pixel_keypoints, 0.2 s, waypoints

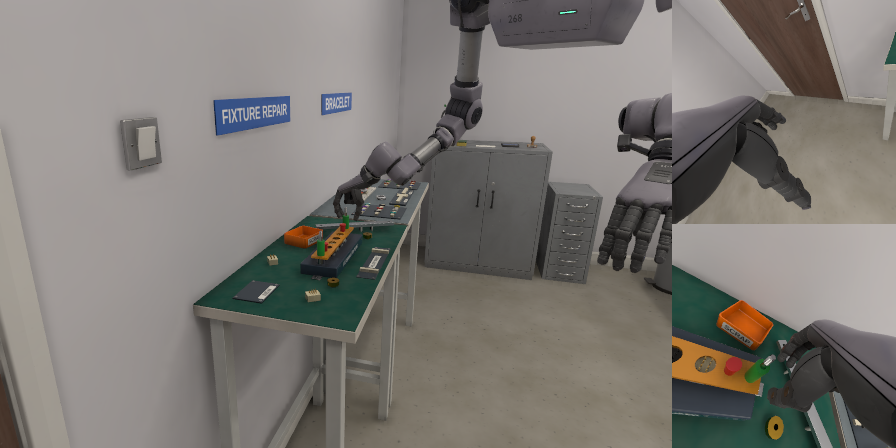R 39 -29 1381, -4 94 33, -83 -21 51, 41, tips 15 19 124, 23 75 125, 5 75 125, -11 40 66, -27 37 59. L 441 39 665, -1 95 30, 78 -18 59, 96, tips 15 12 123, 26 -105 124, 5 -106 125, -16 -106 122, -40 -102 103. Base. Camera 476, 1 -95 -30

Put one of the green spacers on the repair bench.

R512431482516490487501486477t500499500i501500500m500500500r500500500l500500500 L805420501802525501773550501 B500500500
